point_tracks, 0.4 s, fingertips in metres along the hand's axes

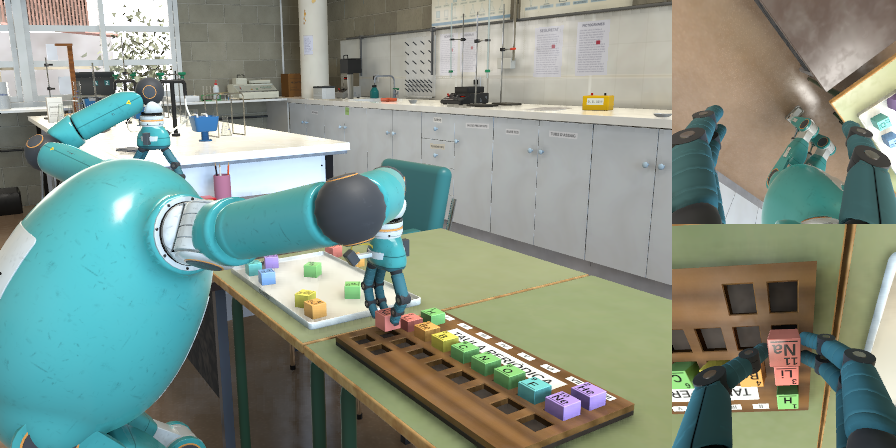R 94 162 1182, 3 97 23, -49 -19 85, 30, tips 0 -23 145, 12 24 146, -12 24 146. L -474 -112 1713, 1 97 23, 97 4 -24, 126, tips 0 75 145, 12 -74 147, -12 -74 147. Base. Camera 1251, -2 -97 -23
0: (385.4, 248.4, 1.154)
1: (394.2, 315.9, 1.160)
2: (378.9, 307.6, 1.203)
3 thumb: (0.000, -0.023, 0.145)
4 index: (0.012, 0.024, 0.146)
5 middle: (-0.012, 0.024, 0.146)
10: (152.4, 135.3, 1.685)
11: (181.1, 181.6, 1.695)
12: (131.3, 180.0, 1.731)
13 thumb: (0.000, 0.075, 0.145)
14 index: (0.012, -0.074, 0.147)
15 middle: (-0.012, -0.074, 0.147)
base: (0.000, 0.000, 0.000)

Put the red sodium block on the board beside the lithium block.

0: (384.8, 252.8, 1.157)
1: (391.1, 318.8, 1.170)
2: (380.7, 313.0, 1.200)
3 thumb: (0.000, -0.011, 0.142)
4 index: (0.012, 0.014, 0.144)
5 middle: (-0.012, 0.014, 0.144)
10: (152.4, 135.4, 1.685)
11: (181.2, 181.7, 1.695)
12: (131.4, 180.1, 1.731)
